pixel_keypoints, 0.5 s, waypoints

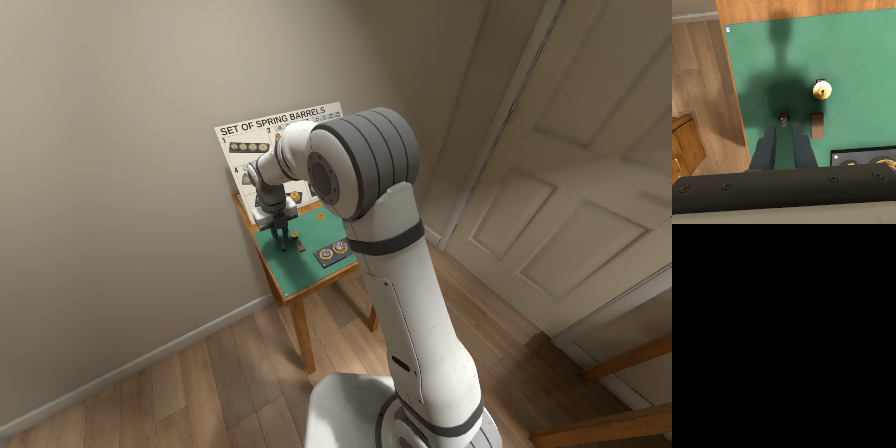R -165 40 730, 0 71 70, 85 -37 38, 18. Base. Camera 595, 0 -72 -70

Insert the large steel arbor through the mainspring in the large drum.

R438479520439526518450519517 B499500500
